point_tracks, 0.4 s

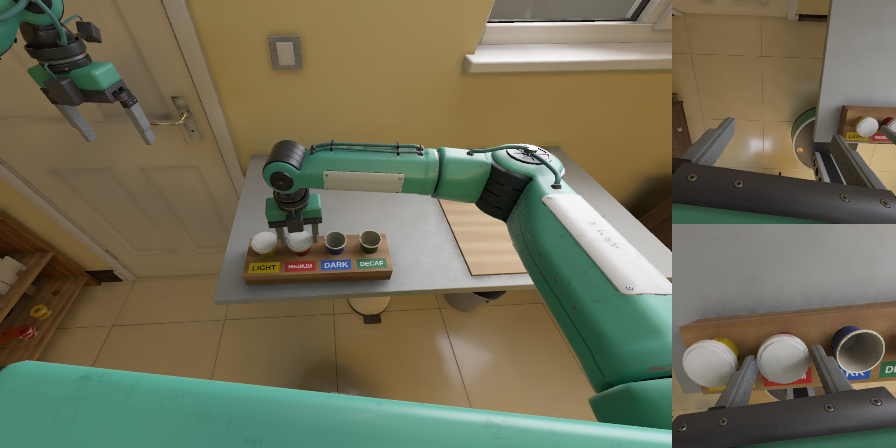R -87 35 617, 0 65 76, 99 -10 9, 64. L -416 -169 498, 0 65 76, 100 7 -6, 110. Base. Camera 580, 0 -65 -76
0: (292.1, 201.5, 0.526)
1: (280.5, 239.5, 0.613)
2: (315.9, 235.8, 0.621)
10: (68.5, 64.5, 0.407)
11: (149.7, 136.1, 0.494)
12: (85.3, 132.7, 0.502)
base: (0.000, 0.000, 0.000)

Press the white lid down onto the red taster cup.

0: (291.2, 199.0, 0.519)
1: (279.7, 237.6, 0.607)
2: (315.5, 233.9, 0.614)
10: (68.6, 64.4, 0.407)
11: (149.8, 136.0, 0.494)
12: (85.3, 132.6, 0.502)
